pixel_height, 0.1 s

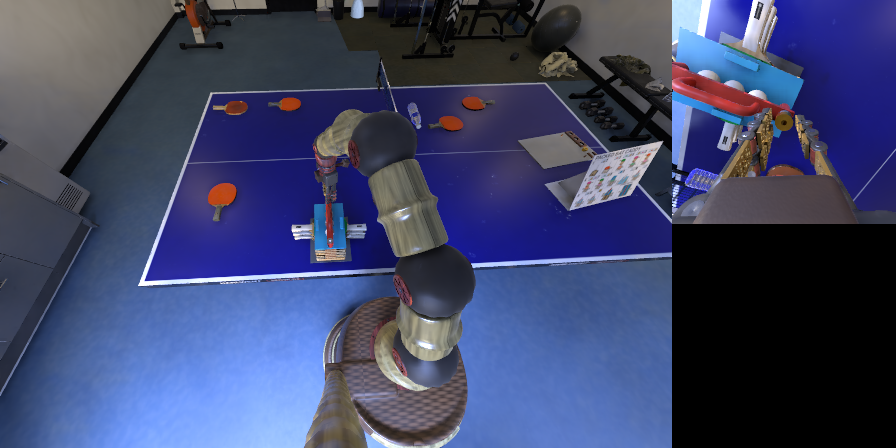R -32 804 598, 0 100 0, -47 0 88, 35. Base. Head -3 60. Camera 1038, 0 87 49, 100 0 0

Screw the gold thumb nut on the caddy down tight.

R327195234500446500500 B500500500
